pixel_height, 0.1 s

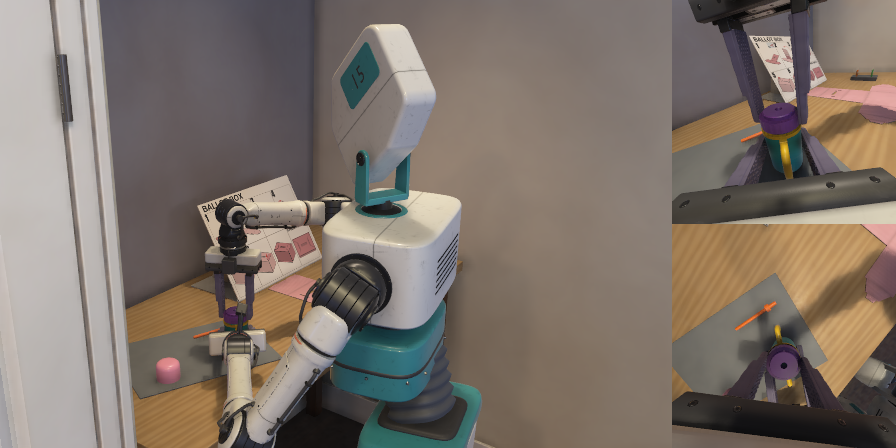R -232 807 1608, 1 100 0, 99 -1 -16, 59. L -231 858 1609, -15 30 94, 99 -2 16, 58. Base. Camera 913, 1 33 94, 100 -2 0

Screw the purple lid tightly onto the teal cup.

R235312106499515499512 L235330055500500502490 B500500500
